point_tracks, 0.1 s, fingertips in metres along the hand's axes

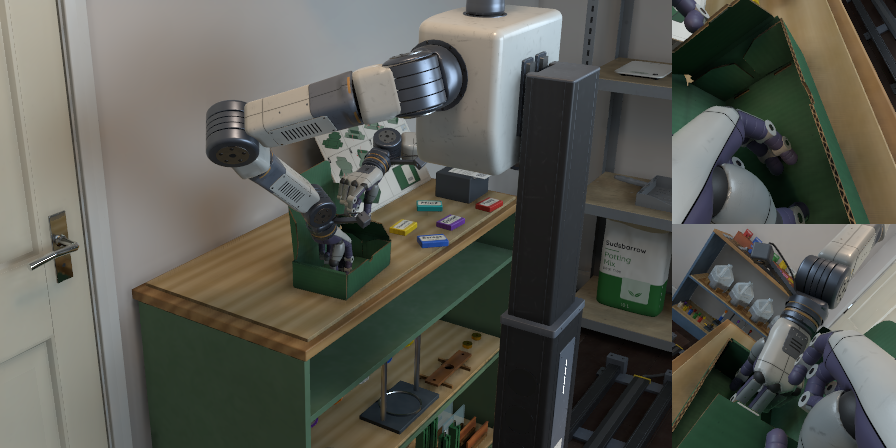R 48 -9 2083, -23 97 -4, -43 -13 -89, 26, tips 16 19 107, 16 75 107, 6 44 75, -9 40 66, -21 39 59. L 7 120 2033, 1 96 29, -34 28 -90, 33, tips 15 -24 124, 24 -72 126, 6 -71 126, -10 -40 66, -22 -39 60. Base. Camera 903, 0 -93 -38
0: (367.7, 168.6, 2.087)
1: (359.9, 220.3, 2.103)
2: (351.9, 217.6, 2.062)
3 thumb: (0.016, 0.019, 0.107)
4 index: (0.016, 0.075, 0.107)
5 middle: (0.006, 0.044, 0.075)
6 ring: (-0.009, 0.040, 0.066)
7 little: (-0.021, 0.039, 0.059)
10: (337.7, 225.4, 1.998)
11: (334.0, 280.1, 2.009)
12: (341.8, 272.3, 2.057)
13 thumb: (0.015, -0.024, 0.124)
14 index: (0.024, -0.072, 0.126)
15 middle: (0.006, -0.071, 0.126)
16 ring: (-0.010, -0.040, 0.066)
17 little: (-0.022, -0.039, 0.060)
base: (0.000, 0.000, 0.000)

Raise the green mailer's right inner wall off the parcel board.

0: (380.0, 155.9, 2.130)
1: (371.0, 206.8, 2.139)
2: (363.6, 202.6, 2.099)
3 thumb: (0.016, 0.019, 0.106)
4 index: (0.016, 0.076, 0.107)
10: (337.0, 232.1, 2.003)
11: (332.9, 287.3, 2.006)
12: (341.4, 279.4, 2.060)
13 thumb: (0.014, -0.024, 0.124)
14 index: (0.024, -0.077, 0.127)
15 middle: (0.007, -0.079, 0.130)
17 little: (-0.021, -0.039, 0.060)
